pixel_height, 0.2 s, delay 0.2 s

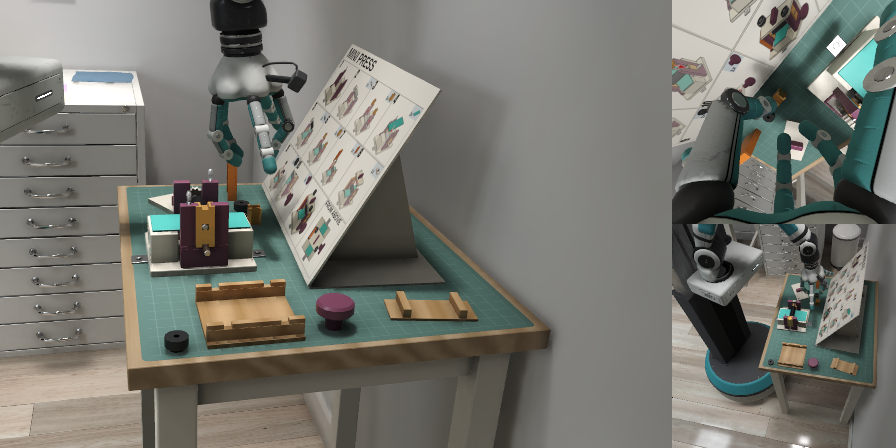R -106 291 1047, 12 99 4, -99 12 -2, 37, tips 0 -27 146, 112 -36 130, 16 21 146, -16 22 146, -111 -36 131. Base. Camera 411, 3 35 94, 100 -7 0

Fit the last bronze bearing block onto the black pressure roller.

R253181069493476512500t500500500i500500500m500500500r500500500l498499498
